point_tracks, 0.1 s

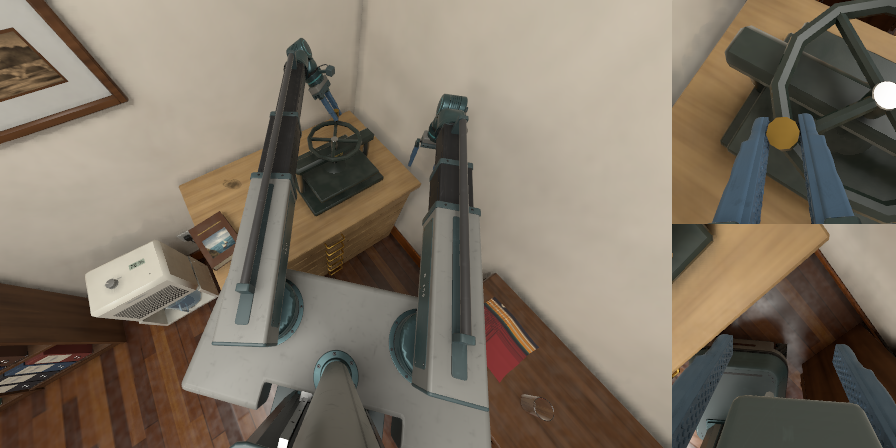R 324 -220 868, 0 45 89, 98 19 -10, 80. L 4 -433 927, 53 56 64, -38 83 -41, 22. Camera 1608, 0 -44 -90
0: (434.2, 139.0, 0.761)
1: (408.4, 161.6, 0.873)
2: (435.6, 166.1, 0.863)
10: (318.7, 85.8, 0.850)
11: (333.9, 117.5, 0.918)
12: (337.9, 110.8, 0.935)

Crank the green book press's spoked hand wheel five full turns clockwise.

0: (434.2, 139.1, 0.761)
1: (408.4, 161.6, 0.873)
2: (435.6, 166.1, 0.864)
10: (333.4, 89.5, 0.841)
11: (348.2, 120.7, 0.910)
12: (351.5, 114.6, 0.925)
